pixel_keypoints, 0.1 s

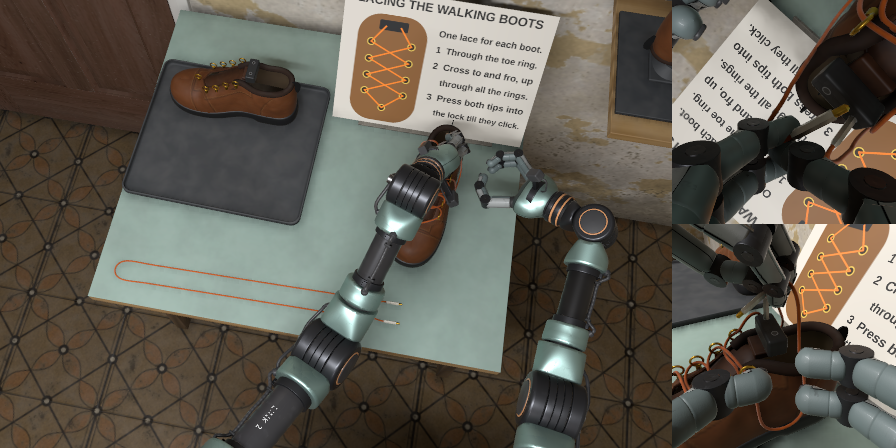R 282 -103 1338, -72 -47 52, 63 -75 20, 12, tips 0 -15 129, 12 14 131, -12 14 130. L 218 -153 1334, 39 -42 82, -80 28 53, 0, tips 0 -1 143, 12 1 144, -12 0 145. Base. Camera 2144, 1 -36 -93

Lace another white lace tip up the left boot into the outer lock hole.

R700460500642425499650411499t500501500i500499500m500500500 L595411499t500493496i500504498m500508496 B500500500
